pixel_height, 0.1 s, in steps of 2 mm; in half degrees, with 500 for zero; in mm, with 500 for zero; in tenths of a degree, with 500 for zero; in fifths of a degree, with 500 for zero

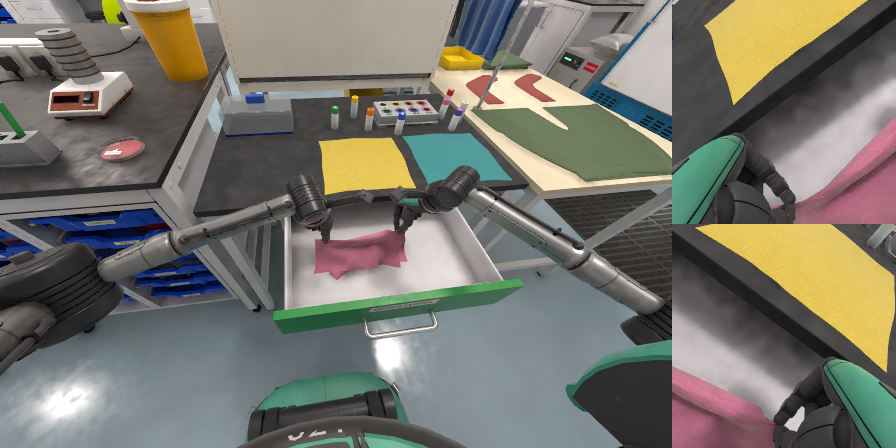R 182 483 367, -6 98 -20, -18 19 97, 0, tips 12 43 123, 16 56 125, 6 45 63, -10 43 56, -22 42 51. L -13 477 330, 12 97 -19, 7 -20 -98, 0, tips 11 -42 123, 17 -53 124, 6 -45 63, -10 -43 56, -22 -42 50. Base. Head -8 42. Camera 1249, 2 78 62, 100 -2 0

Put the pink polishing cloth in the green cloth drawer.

R398228383501500500500t505510496i502486495m500500500r499500500l500500500 L326237386t505488496i502513494m500500500r500500501l500500500 B500500500
